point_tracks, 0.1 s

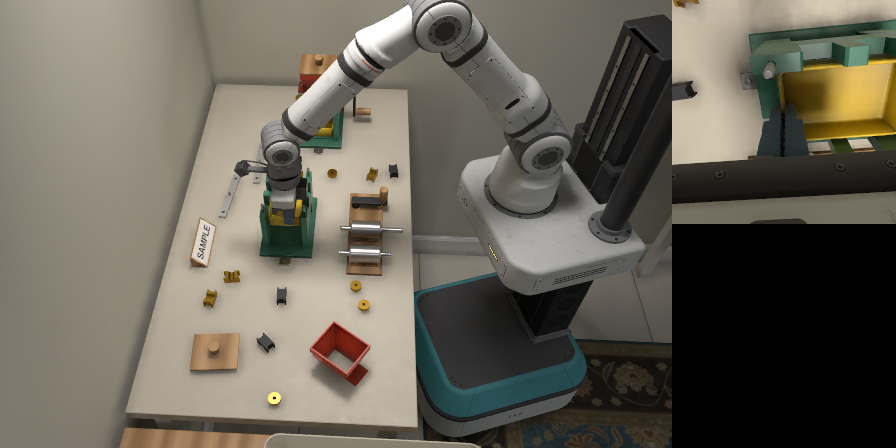R -103 -14 1360, 2 63 77, 5 -77 63, 2. Base. Camera 1142, -1 -63 -77
0: (283.7, 179.2, 1.267)
1: (287.6, 220.6, 1.353)
2: (288.6, 212.9, 1.367)
base: (0.000, 0.000, 0.000)

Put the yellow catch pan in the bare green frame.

0: (284.4, 187.6, 1.285)
1: (288.2, 227.6, 1.372)
2: (289.1, 220.5, 1.385)
